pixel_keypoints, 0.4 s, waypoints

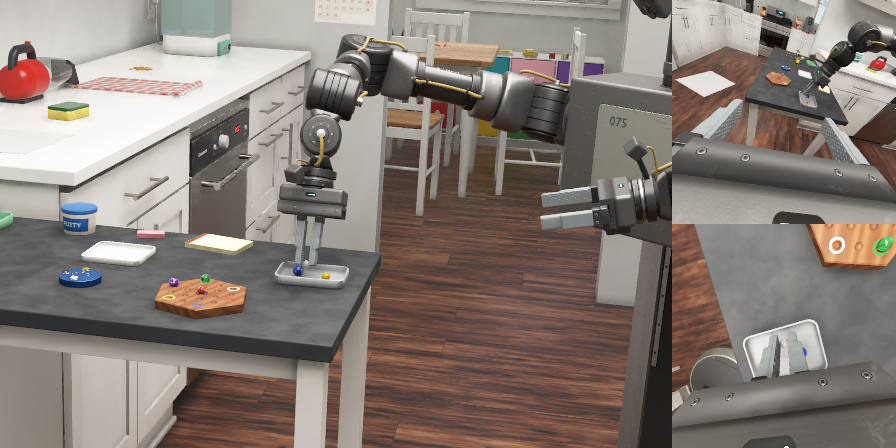R -50 58 1902, -12 99 -7, -98 -10 19, 12. L 319 -20 1670, -97 12 23, 18 -29 94, 110. Camera 1426, 5 -96 -26

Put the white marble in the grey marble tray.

R478462503477567504461565503 L793463500
